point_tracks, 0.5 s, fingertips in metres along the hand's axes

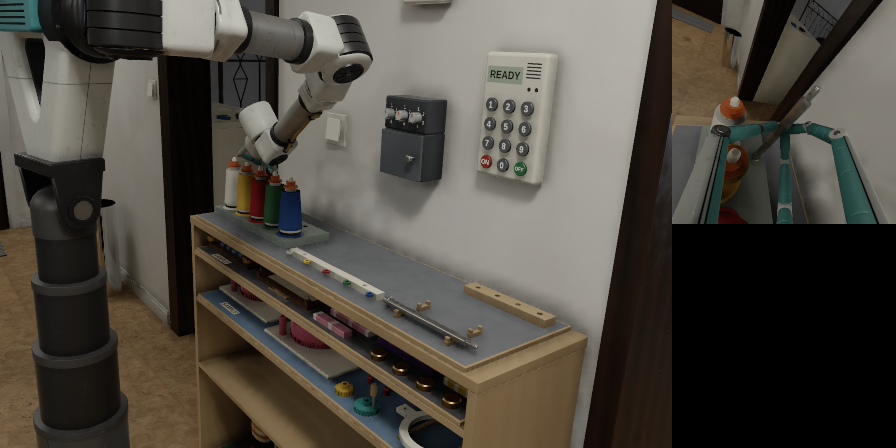R -194 -169 1689, -7 21 97, 100 -3 8, 8, tips 0 -16 199, 6 5 198, -5 5 197. Base. Camera 477, 3 -96 -28
0: (261.9, 146.3, 1.572)
1: (258.7, 161.1, 1.688)
2: (269.0, 160.9, 1.690)
3 thumb: (0.000, -0.016, 0.199)
4 index: (0.006, 0.005, 0.198)
5 middle: (-0.005, 0.005, 0.197)
base: (0.000, 0.000, 0.000)

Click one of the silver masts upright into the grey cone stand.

0: (261.8, 146.8, 1.572)
1: (258.5, 161.6, 1.688)
2: (269.0, 161.4, 1.690)
3 thumb: (0.000, -0.017, 0.199)
4 index: (0.007, 0.006, 0.198)
5 middle: (-0.006, 0.005, 0.197)
